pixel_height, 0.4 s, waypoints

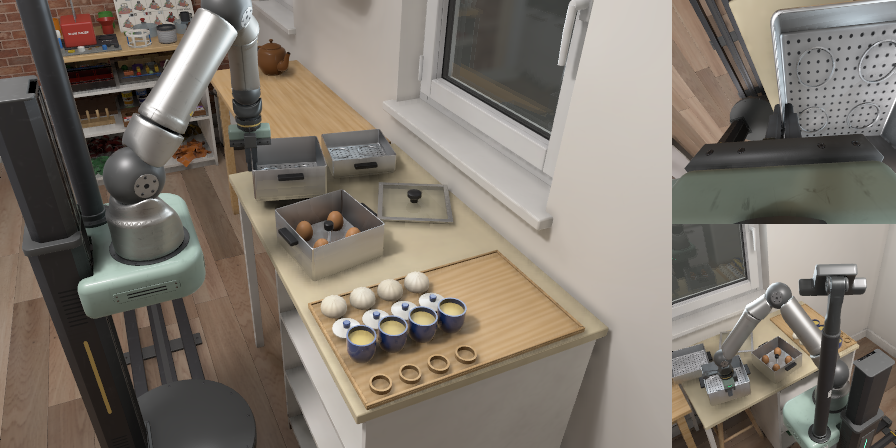R -242 740 1423, -2 100 0, 99 2 17, 3. Base. Camera 837, 0 55 84, 100 1 0

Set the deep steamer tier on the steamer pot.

R255141182500527497498
